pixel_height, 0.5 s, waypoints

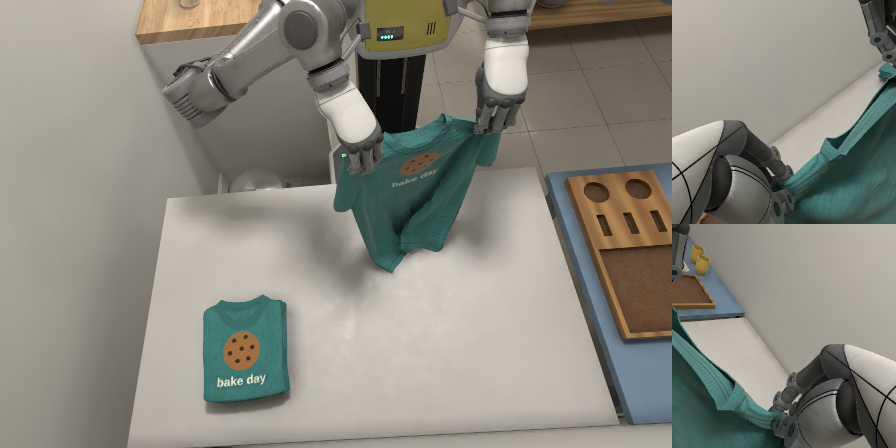R 0 579 416, 0 100 0, 49 -1 -87, 0, tips 19 53 131, 27 63 136, 5 59 135, -11 54 132. L 219 585 490, 0 100 0, -4 0 100, 0, tips 20 -55 129, 26 -65 136, 6 -59 133, -11 -57 131. Base. Camera 938, -7 89 44, 100 8 0

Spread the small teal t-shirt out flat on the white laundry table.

R369111413500518501500t504533479i493472487m500487493r500500499 L504088408501509500500t503473482i494528487m499509496r500500500 B500500500
